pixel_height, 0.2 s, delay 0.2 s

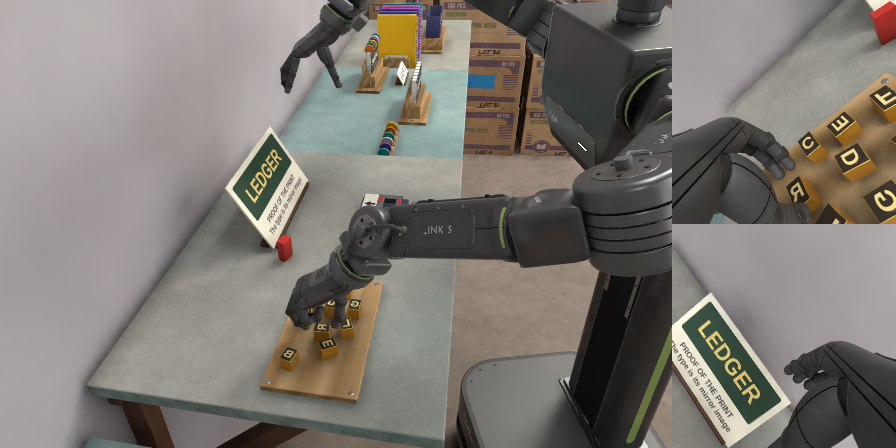R -67 394 1050, 0 100 0, -100 0 -8, 81, tips 13 -10 103, 18 89 104, 3 90 105, -11 90 102, -24 88 86. L -56 594 606, 0 100 0, 99 0 -14, 30, tips 12 -18 105, 20 -61 106, 5 -61 105, -8 -34 56, -18 -32 50. Base. Camera 639, -3 57 82, 100 5 0

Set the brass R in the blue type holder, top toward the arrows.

R312084245500500500500 L321325035500500500489t500494500i500508500m500506500r500501500l500500500 B500500500
